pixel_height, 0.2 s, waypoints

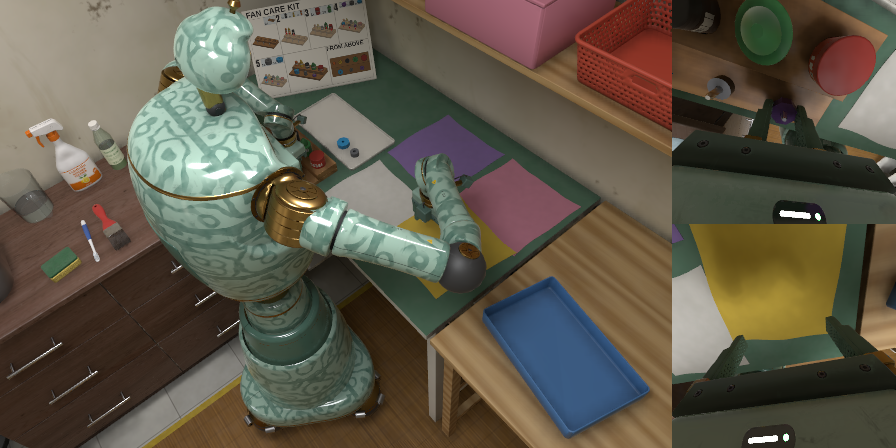R 88 1116 818, 0 100 0, 60 0 -80, 110. L -302 1195 1150, 1 100 -1, 69 -1 -73, 31. Base. Camera 1237, -11 79 61, 99 14 0

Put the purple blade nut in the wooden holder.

R434228122 L295171030500500500496 B500500500
